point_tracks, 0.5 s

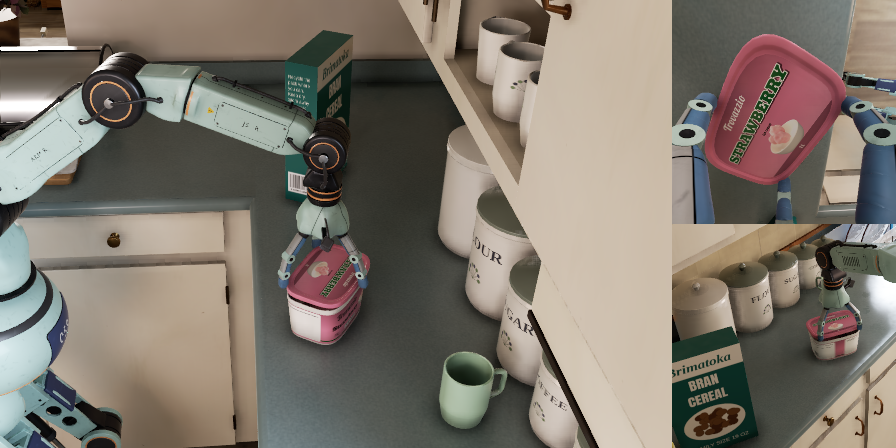R -30 79 1422, -6 83 56, -91 -28 32, 142, tips 0 -86 145, 66 37 146, -66 38 146. Camera 971, 3 -83 -56
0: (322.1, 211.4, 1.355)
1: (359.2, 280.1, 1.397)
2: (279.2, 253.4, 1.448)
3: (0.000, -0.086, 0.145)
4: (0.066, 0.037, 0.146)
5: (-0.066, 0.038, 0.146)

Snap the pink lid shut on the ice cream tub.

0: (317.7, 213.4, 1.363)
1: (353.1, 280.8, 1.401)
2: (281.5, 257.6, 1.455)
3: (0.000, -0.077, 0.148)
4: (0.061, 0.031, 0.148)
5: (-0.061, 0.032, 0.148)
